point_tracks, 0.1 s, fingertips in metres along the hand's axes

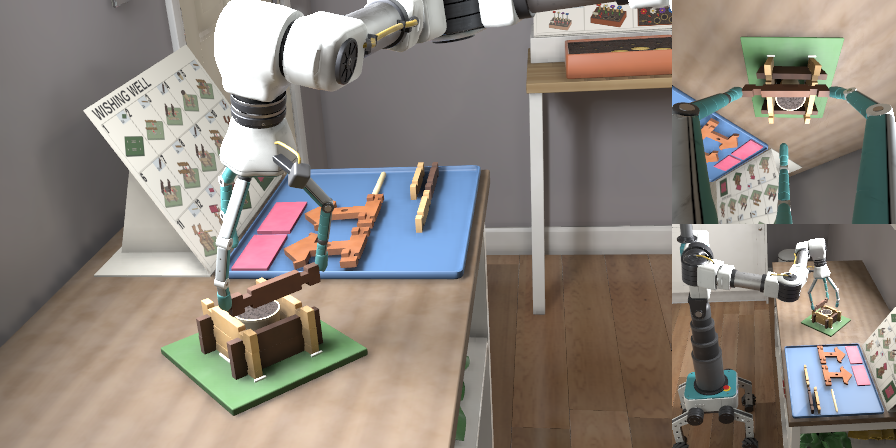R -93 49 1117, -5 82 57, -99 2 -11, 129, tips 0 -74 199, 66 40 199, -53 30 201. Base. Camera 1383, -10 -92 -38
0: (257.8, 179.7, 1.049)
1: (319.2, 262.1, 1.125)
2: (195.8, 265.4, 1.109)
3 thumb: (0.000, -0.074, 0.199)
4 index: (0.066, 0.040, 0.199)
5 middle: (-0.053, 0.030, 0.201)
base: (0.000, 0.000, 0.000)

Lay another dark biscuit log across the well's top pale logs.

0: (253.2, 193.2, 1.042)
1: (308.7, 276.3, 1.117)
2: (197.1, 277.7, 1.104)
3 thumb: (0.000, -0.065, 0.200)
4 index: (0.055, 0.027, 0.201)
